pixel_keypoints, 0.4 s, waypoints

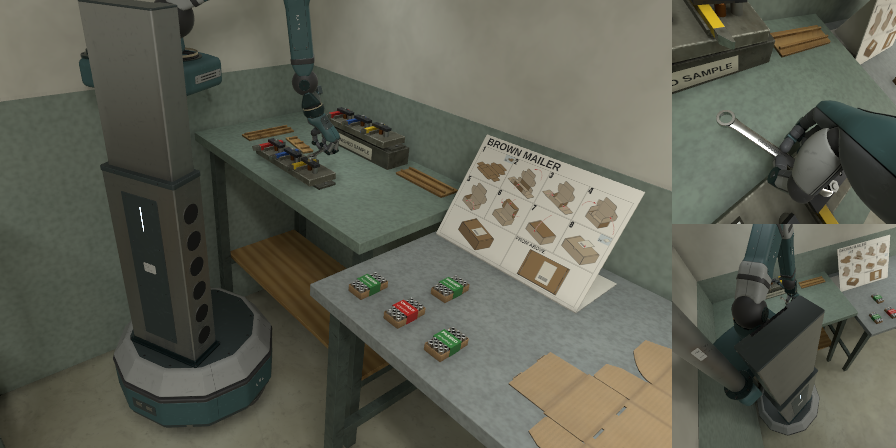R -44 -229 1656, -26 62 74, 80 57 -19, 2, tips 18 33 108, 19 55 108, 7 45 63. Base. Camera 1536, 4 -87 -50

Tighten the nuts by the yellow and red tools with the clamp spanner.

R494349499483390499486393500t501511493i501494498m500500500 B500500500
